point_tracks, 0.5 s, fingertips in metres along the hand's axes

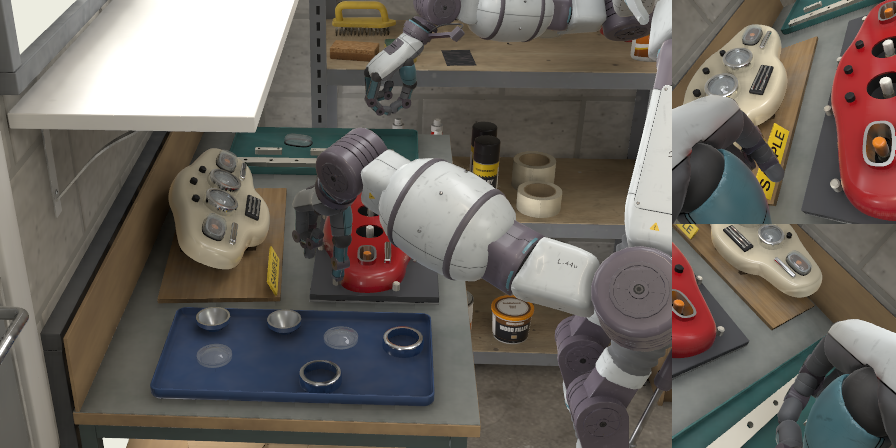R 114 -237 2124, 1 88 48, -93 18 -32, 0, tips 24 48 133, 28 65 135, 9 54 86. L -21 57 1628, 1 88 48, 57 39 -73, 40, tips 21 -16 153, 22 -100 155, 9 -54 93. Base. Camera 925, -1 -88 -48
0: (388.9, 59.0, 2.066)
1: (392.2, 111.8, 2.127)
2: (383.7, 113.2, 2.120)
3 thumb: (0.024, 0.048, 0.133)
4 index: (0.028, 0.065, 0.135)
5 middle: (0.009, 0.054, 0.086)
10: (320.8, 192.4, 1.571)
11: (332.4, 265.2, 1.606)
12: (312.0, 250.2, 1.650)
13 thumb: (0.021, -0.016, 0.153)
14 index: (0.022, -0.100, 0.155)
15 middle: (0.009, -0.054, 0.093)
base: (0.000, 0.000, 0.000)

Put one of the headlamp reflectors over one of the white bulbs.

0: (388.9, 58.9, 2.066)
1: (392.3, 111.7, 2.127)
2: (383.8, 113.1, 2.120)
3 thumb: (0.025, 0.050, 0.132)
4 index: (0.028, 0.063, 0.135)
5 middle: (0.008, 0.054, 0.086)
10: (295.7, 208.0, 1.534)
11: (312.7, 279.7, 1.575)
12: (282.7, 269.0, 1.605)
